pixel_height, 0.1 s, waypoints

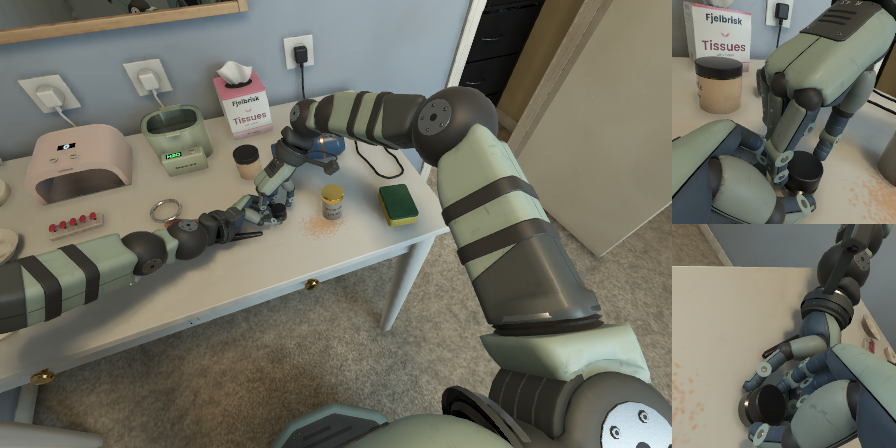R -125 511 436, 0 100 0, -85 0 -53, 20, tips 13 17 104, 13 63 105, 6 37 56, -8 34 50. L -131 530 430, 82 55 18, 24 -3 -97, 15, tips 13 -22 104, 13 -61 105, 5 -38 52, -9 -36 47. Camera 542, 0 80 61, 100 0 0

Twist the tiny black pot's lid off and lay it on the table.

R278206031500564500501t500500500i500501500m500500505r500500504 L275214010499499501485t501484495i501516496m500500500r500501500
